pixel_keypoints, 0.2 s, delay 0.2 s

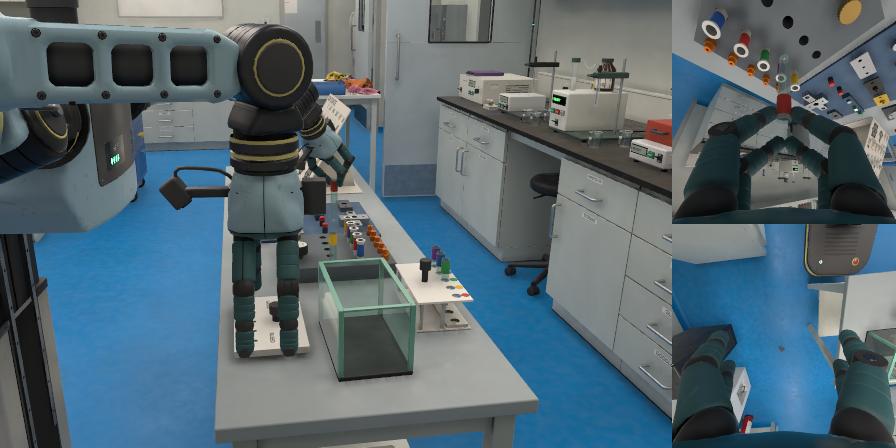R -62 77 588, 0 95 32, -6 -32 95, 112, tips 19 -66 131, 19 66 131, -19 66 131, -19 -66 131. L 4 -110 1384, 37 62 69, -78 -20 59, 11, tips 19 13 131, 19 -14 131, -19 -6 129, -19 8 129. Base. Camera 540, 0 -95 -32

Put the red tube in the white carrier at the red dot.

R430438500 L510361426538426413543429413t500495498i500510497m500502499r500498499 B500500500
